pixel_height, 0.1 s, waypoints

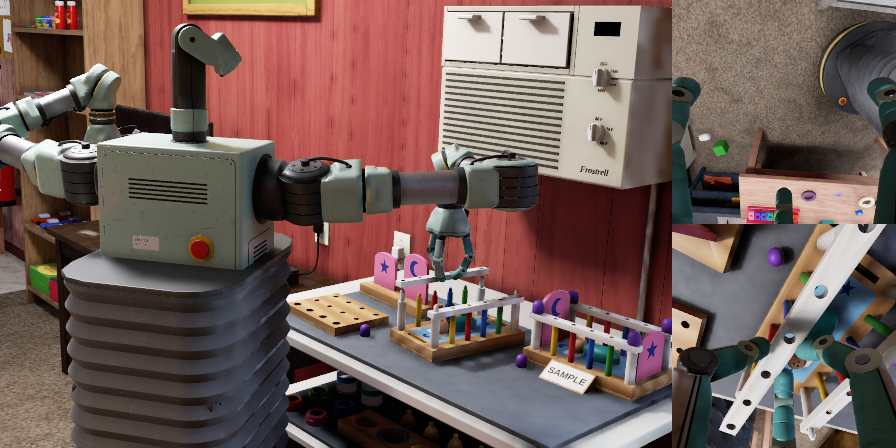R 251 519 1786, 0 100 0, 52 0 -86, 25, tips 0 -22 146, 17 10 145, -17 10 146. L -531 381 1969, 0 100 0, 97 0 -26, 142, tips 0 82 147, 71 -41 147, -71 -41 147. Base. Camera 669, 1 23 97, 100 -2 0

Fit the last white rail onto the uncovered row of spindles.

R445274148500500500485t500507497i498495498m502494498 L104186288 B500500500
